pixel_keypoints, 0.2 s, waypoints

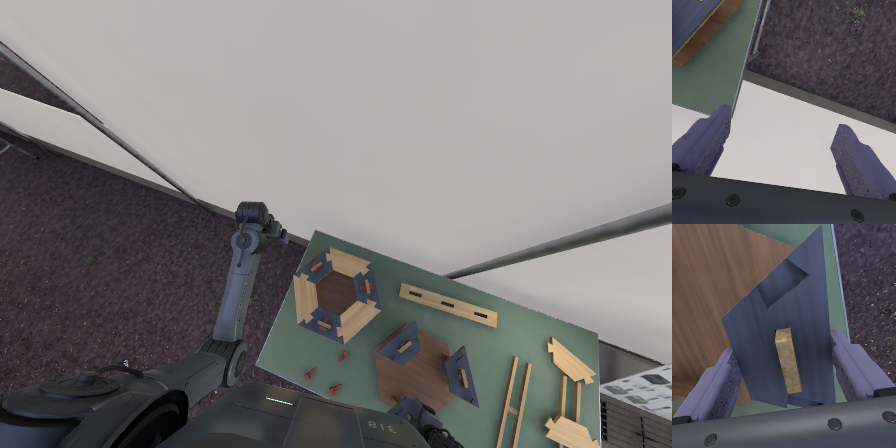R 250 612 707, 0 35 94, -45 83 -32, 81. L -230 47 815, 0 36 93, -98 -18 7, 94. Base. Camera 1790, 0 -36 -93

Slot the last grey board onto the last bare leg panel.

R591817506582764502572809508 L426501500 B500500500
